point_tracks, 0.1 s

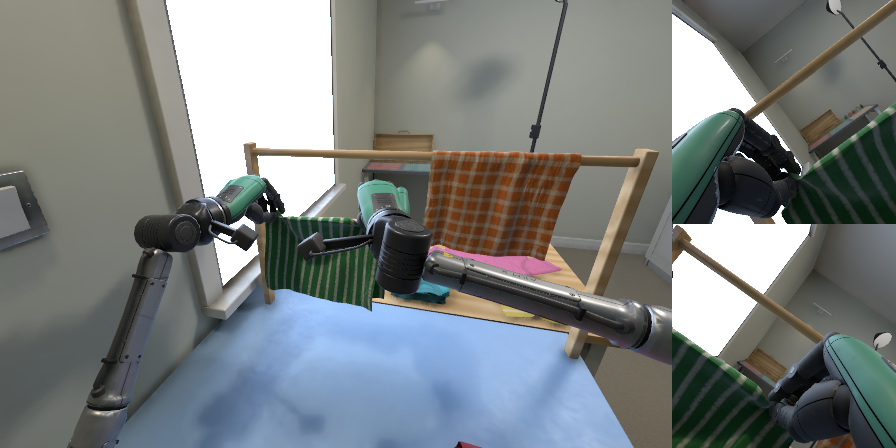R 55 -9 538, 0 28 96, -3 -96 28, 0, tips 14 38 124, 20 50 126, 4 50 126, -12 50 121, -27 58 109. L -118 -24 584, 33 31 89, -25 94 -23, 0, tips 15 -40 124, 23 -53 126, 4 -50 125, -12 -45 120, -27 -49 110. Base. Head 9 14. Camera 1308, -2 -92 -39
0: (373.4, 192.3, 0.423)
1: (365.7, 223.1, 0.535)
2: (365.1, 212.6, 0.540)
3: (0.014, 0.038, 0.124)
4: (0.020, 0.050, 0.126)
5: (0.004, 0.050, 0.126)
6: (-0.012, 0.050, 0.121)
7: (-0.027, 0.058, 0.109)
10: (237.0, 184.8, 0.477)
11: (273.5, 215.4, 0.582)
12: (276.5, 205.9, 0.586)
13: (0.015, -0.040, 0.124)
14: (0.023, -0.053, 0.126)
15: (0.004, -0.050, 0.125)
16: (-0.012, -0.045, 0.120)
17: (-0.027, -0.049, 0.110)
base: (0.000, 0.000, 0.000)
head: (0.151, 0.250)

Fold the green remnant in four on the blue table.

0: (374.9, 206.7, 0.447)
1: (367.4, 235.0, 0.558)
2: (366.8, 224.6, 0.565)
3: (0.017, 0.055, 0.119)
4: (0.020, 0.040, 0.122)
5: (0.005, 0.044, 0.123)
7: (-0.028, 0.058, 0.109)
10: (245.9, 198.4, 0.501)
11: (278.9, 226.9, 0.605)
12: (281.9, 217.5, 0.610)
13: (0.017, -0.054, 0.118)
14: (0.020, -0.042, 0.122)
15: (0.004, -0.047, 0.123)
17: (-0.027, -0.050, 0.110)
